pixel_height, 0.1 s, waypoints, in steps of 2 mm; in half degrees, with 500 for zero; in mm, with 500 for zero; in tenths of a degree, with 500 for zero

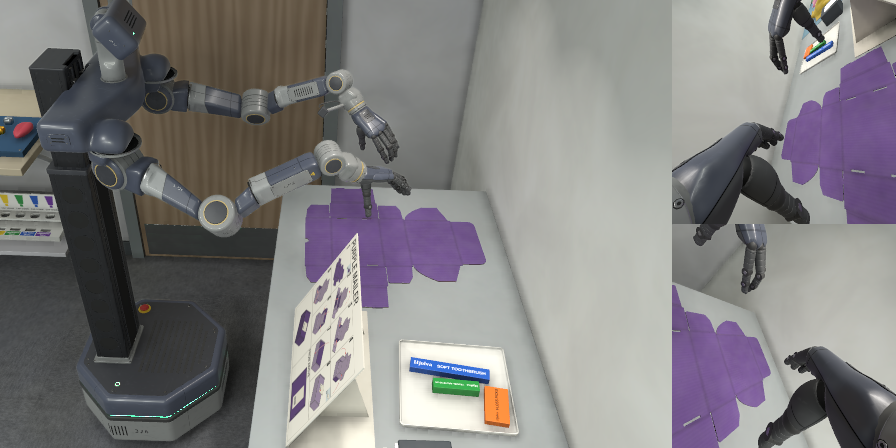R 169 963 1402, 36 93 -7, 76 -25 60, 96, tips 15 -12 123, 21 106 124, 4 106 125, -13 107 122, -28 104 102. L 156 971 1671, 27 96 7, -61 12 78, 96, tips 15 12 123, 21 -106 124, 4 -106 125, -13 -107 122, -28 -104 102. Base. Camera 2001, 2 60 80, 100 -4 0

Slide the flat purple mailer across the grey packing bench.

R384203514500500500500i500500500r500500500 L374155510 B500500500
